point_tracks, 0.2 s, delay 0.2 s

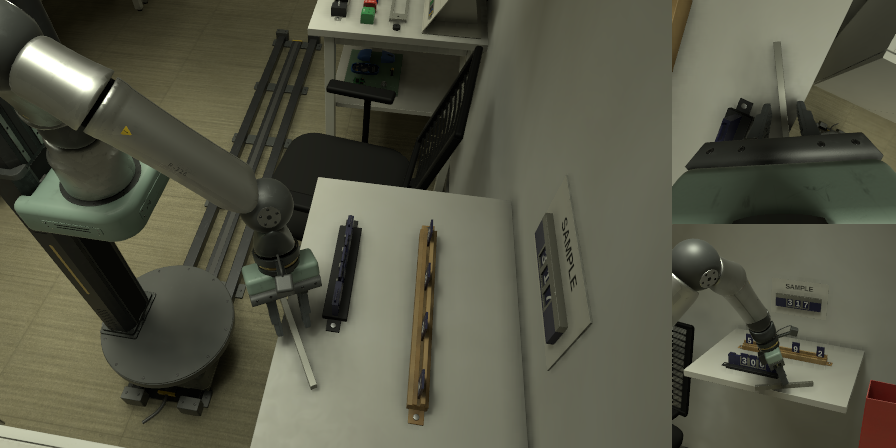R -72 162 815, 12 85 52, -94 26 -21, 36. Base. Camera 785, 0 -61 -79
0: (278.1, 263.2, 0.752)
1: (307.4, 316.8, 0.821)
2: (274.8, 327.2, 0.809)
base: (0.000, 0.000, 0.000)

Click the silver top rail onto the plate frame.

0: (277.8, 265.0, 0.755)
1: (307.7, 318.1, 0.823)
2: (275.4, 328.9, 0.811)
